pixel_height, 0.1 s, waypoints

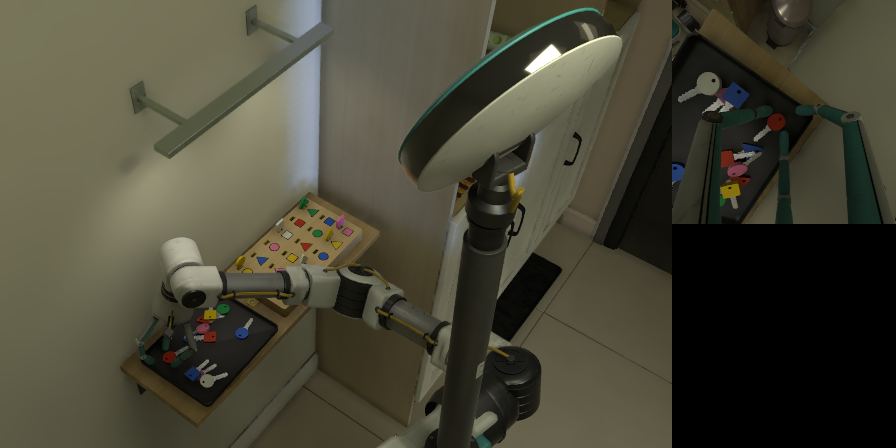R -331 1491 945, -22 97 -13, -86 -13 50, 42, tips 0 -27 199, 24 13 199, -23 14 199. Base. Camera 1514, 2 74 67, 100 -3 0

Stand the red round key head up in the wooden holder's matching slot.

R163356020500500499492t500503500i499500500m501499500 B500500500
